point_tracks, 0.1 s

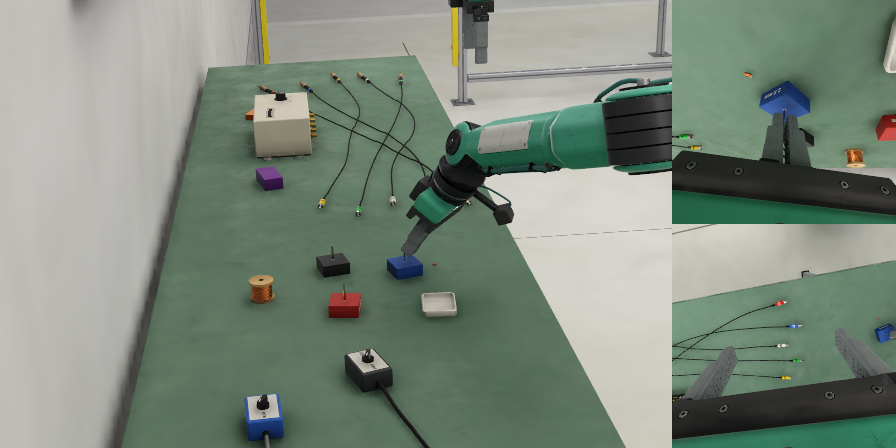R 245 -308 1971, 5 93 36, 5 36 -93, 110. L 120 35 1782, -43 70 57, -51 33 -79, 3. Camera 735, -5 -93 -36
0: (473.9, -20.9, 1.928)
1: (468.2, 40.2, 2.032)
2: (480.6, 56.1, 1.911)
10: (446.8, 190.8, 1.714)
11: (407.0, 247.6, 1.773)
12: (413.7, 242.5, 1.791)

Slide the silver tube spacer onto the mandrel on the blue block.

0: (474.1, -21.0, 1.928)
1: (468.3, 40.2, 2.032)
2: (480.7, 56.1, 1.911)
10: (447.3, 193.2, 1.715)
11: (408.0, 249.5, 1.776)
12: (413.8, 245.1, 1.792)
